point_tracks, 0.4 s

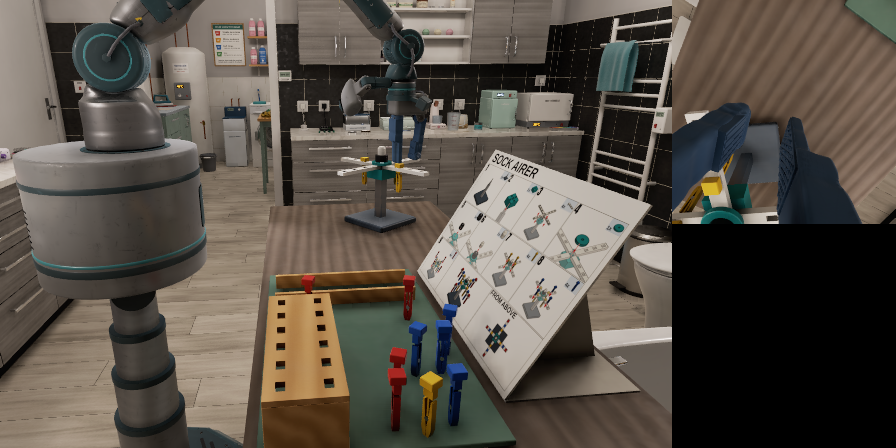R 153 -160 1117, 0 95 30, -94 11 -33, 30. Base. Camera 413, -1 -95 -31
0: (400.2, 105.4, 1.080)
1: (407.4, 156.0, 1.125)
2: (389.0, 157.3, 1.109)
base: (0.000, 0.000, 0.000)

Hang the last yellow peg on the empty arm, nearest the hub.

0: (403.6, 118.6, 0.976)
1: (412.9, 174.3, 1.015)
2: (389.5, 175.0, 1.009)
